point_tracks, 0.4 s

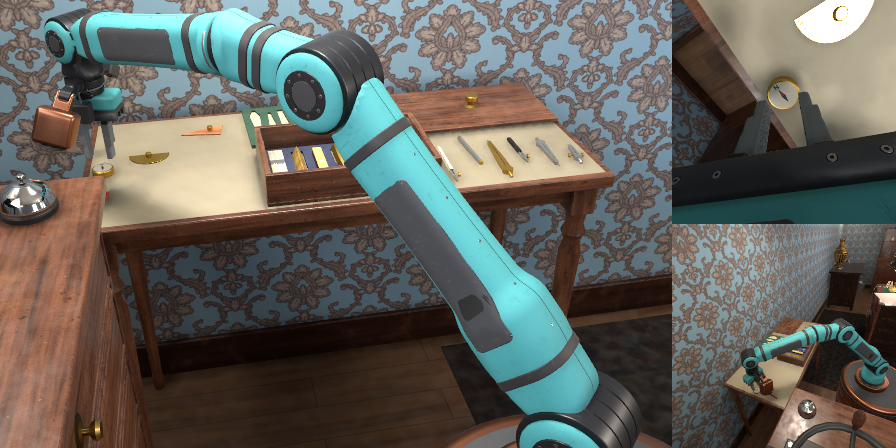R -451 -139 1438, 2 84 54, 100 3 -8, 32. Camera 688, -2 -85 -53
0: (86.2, 91.2, 1.374)
1: (85.4, 149.9, 1.440)
2: (111.9, 150.4, 1.436)

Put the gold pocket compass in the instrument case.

0: (87.5, 98.5, 1.381)
1: (79.5, 156.6, 1.448)
2: (119.5, 157.5, 1.442)
